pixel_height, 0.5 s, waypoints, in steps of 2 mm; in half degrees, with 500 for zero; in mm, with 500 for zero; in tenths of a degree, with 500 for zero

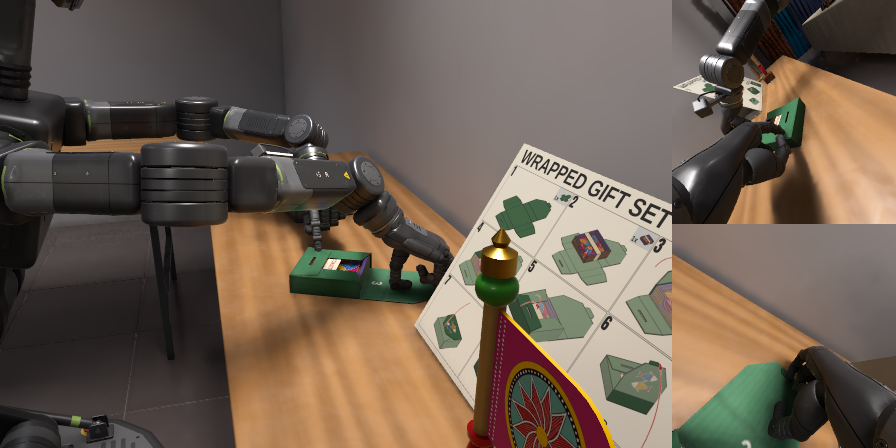R 138 452 875, 5 100 0, 100 -5 -1, 21, tips 17 21 106, 17 70 107, 6 44 74, -10 41 66, -21 39 60. L -41 424 1033, 5 98 -20, -25 21 95, 0, tips 33 -78 95, 29 -110 121, 6 -40 64, -10 -38 58, -22 -37 55. Base. Camera 1211, -1 35 94, 100 2 0

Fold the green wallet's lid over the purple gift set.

R423291379500500500502t500500501i499503501m500500500r500500500l501500499 L317243389504500501500t500500500i497510503m500500501r500500500l500500501 B500500500
